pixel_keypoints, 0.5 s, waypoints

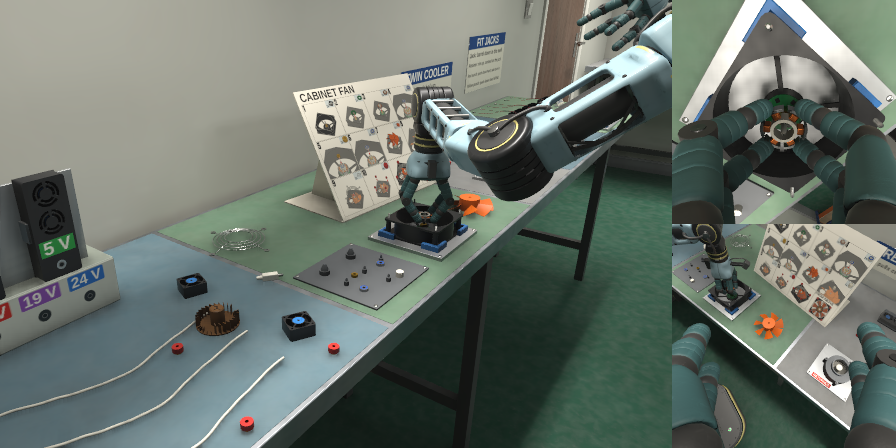R 558 -404 1142, -80 54 26, -2 -47 88, 112, tips 19 -66 131, 19 66 131, -19 66 131, -19 -66 131. L 180 -21 1099, 0 92 40, 100 -1 2, 16, tips 19 16 130, 19 -16 131, -19 -16 130, -19 16 130. Base. Camera 462, 0 -92 -39

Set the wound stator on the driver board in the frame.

R815159500776222500748207500 L590413507592497507581498507t500493497i500512495m500512495r500489496 B500500500
